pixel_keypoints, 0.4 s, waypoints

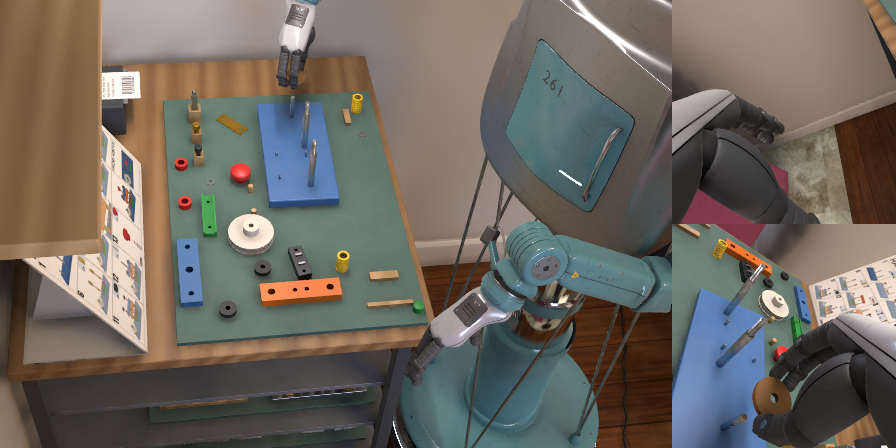R -77 -280 1792, -10 68 73, -34 67 -66, 33, tips 15 22 124, 24 70 125, 7 70 125. L 161 195 1414, -8 65 76, 83 -37 41, 96, tips 15 12 123, 21 -106 124, 4 -106 125. Base. Camera 2105, 8 -65 -76

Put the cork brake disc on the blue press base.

R461226520461292516453310522t500508498i499495499m500497499 L621625499 B500500500
